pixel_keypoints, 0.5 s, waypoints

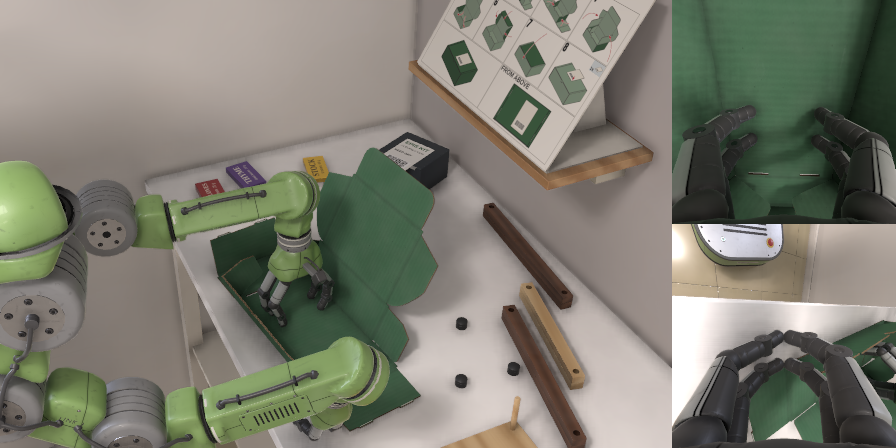R -47 299 1437, -29 40 87, -44 -86 25, 0, tips 19 -7 146, 18 8 145, -18 8 145, -18 -8 145. L -71 152 1663, 1 80 60, -84 33 -43, 64, tips 18 41 146, 18 -39 146, -18 -40 146, -18 42 146. Base. Camera 1125, 0 -81 -59

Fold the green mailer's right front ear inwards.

R489750508470783508464762508t500497501i500502502m500502501r500499501 L458555505439644504480617506t501500501i500496500m500500500r500498502 B500500500
